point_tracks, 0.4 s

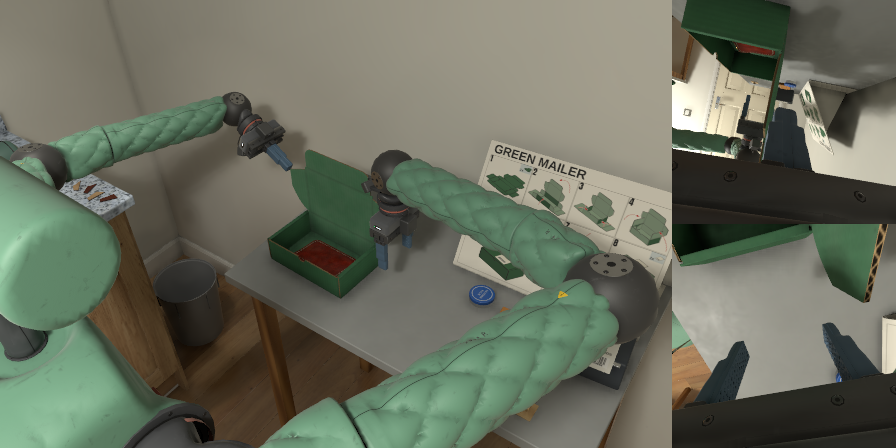R 128 61 1320, 8 77 63, 65 -52 56, 76. L -124 -149 1548, 66 71 -22, 70 -49 52, 0. Base. Camera 1007, -7 -78 -63
0: (393.5, 207.5, 1.245)
1: (380.9, 263.9, 1.294)
2: (407.5, 239.8, 1.347)
10: (255.4, 131.4, 1.574)
11: (288.6, 162.2, 1.554)
12: (282.7, 165.7, 1.543)
base: (0.000, 0.000, 0.000)

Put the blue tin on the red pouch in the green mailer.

0: (450.9, 210.4, 1.223)
1: (435.9, 267.7, 1.272)
2: (460.7, 243.0, 1.325)
10: (255.5, 131.3, 1.574)
11: (288.7, 162.2, 1.553)
12: (282.8, 165.6, 1.542)
